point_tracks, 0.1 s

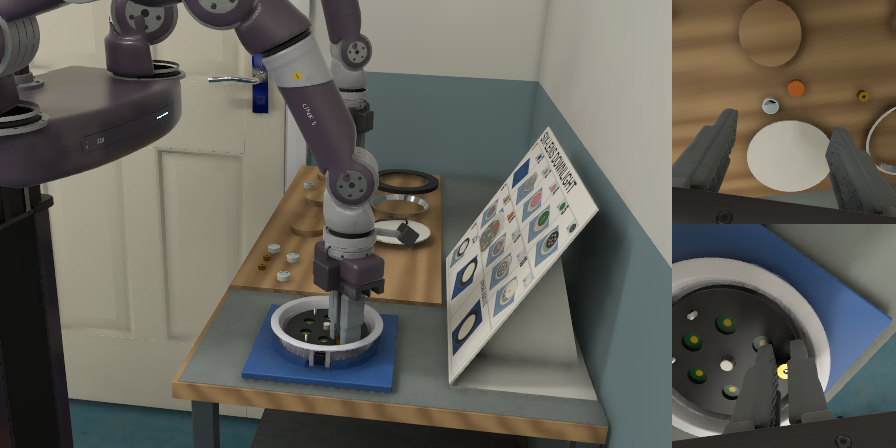R 13 148 1023, -4 93 37, 59 31 -74, 13. L 19 -107 1430, -3 94 35, 45 -30 84, 72. Base. Camera 553, 4 -93 -36
0: (348.1, 250.5, 0.979)
1: (337.2, 325.9, 1.035)
2: (351.6, 335.9, 1.011)
10: (347.6, 105.1, 1.388)
11: (355.4, 161.7, 1.469)
12: (334.3, 173.1, 1.391)
base: (0.000, 0.000, 0.000)

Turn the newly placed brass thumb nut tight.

0: (347.5, 250.3, 0.979)
1: (334.4, 324.2, 1.039)
2: (353.1, 337.3, 1.007)
10: (347.6, 105.1, 1.388)
11: (355.4, 161.7, 1.469)
12: (334.3, 173.2, 1.391)
